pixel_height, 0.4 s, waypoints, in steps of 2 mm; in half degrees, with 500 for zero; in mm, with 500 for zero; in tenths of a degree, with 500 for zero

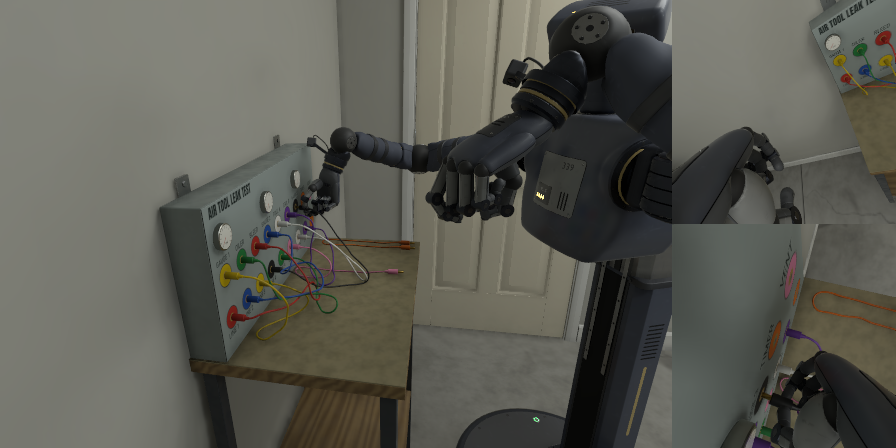R -105 353 1053, -62 46 -63, 15 86 48, 1, tips 17 35 105, 19 57 107, 7 46 62, -10 43 56, -22 42 51. L 157 181 462, 0 100 0, 99 0 15, 11, tips 18 -28 106, 17 -66 108, 6 -43 74, -10 -40 66, -22 -39 59. Base. Camera 1369, -2 35 94, 100 5 0

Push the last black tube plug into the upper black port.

R301209510500506501499t505525483i506476481m500500500r500500500l500500500 L471224594500500500499t500500500i500501500m500500500r500500500l500500500 B500500500
